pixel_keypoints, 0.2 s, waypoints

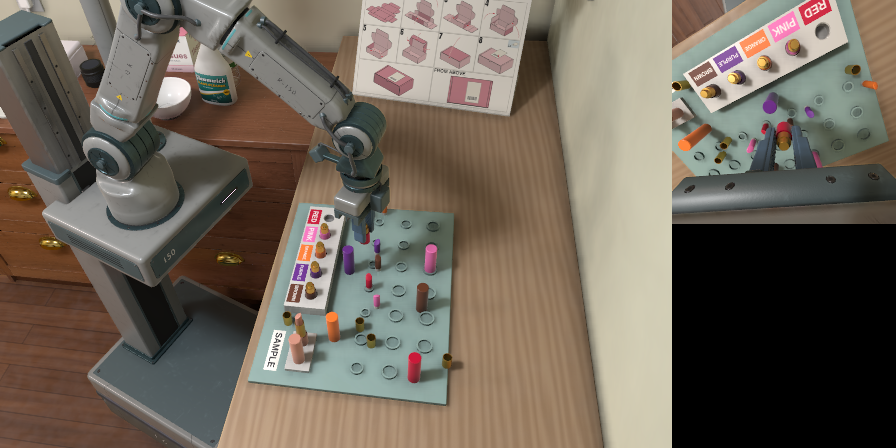R 51 12 1082, 7 69 72, 51 -64 57, 19. Camera 912, -6 -69 -72

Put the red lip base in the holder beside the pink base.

R508409535507491534516474531
